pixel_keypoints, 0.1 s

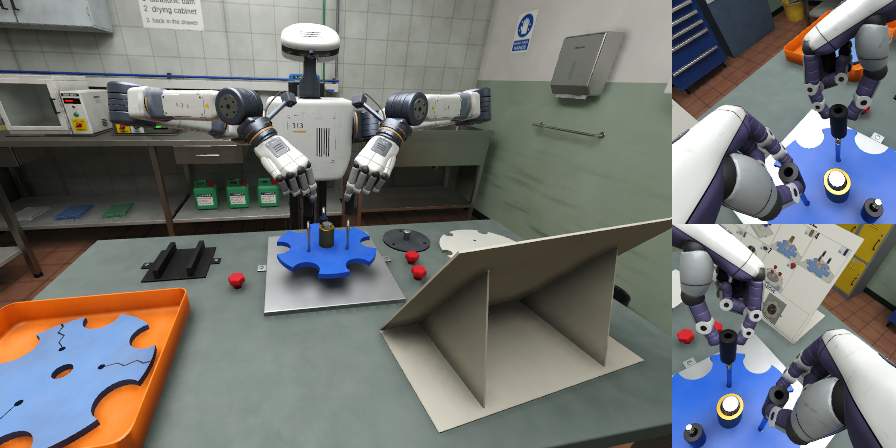R -63 -63 654, 27 74 61, 64 34 -69, 7, tips 16 31 124, 15 61 125, 7 45 63, -11 43 56, -22 42 51. L 33 -67 671, -38 77 51, 34 -40 85, 7, tips 15 -30 124, 16 -61 126, 7 -45 63, -10 -42 56, -22 -42 51. Base. Camera 420, 3 -90 -44

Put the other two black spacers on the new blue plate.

R451388504468458501473462509t501511497i501488496r500500500l501499501 L536387504514456500512461509t501489496i501511496m500500500r500500500l500500500
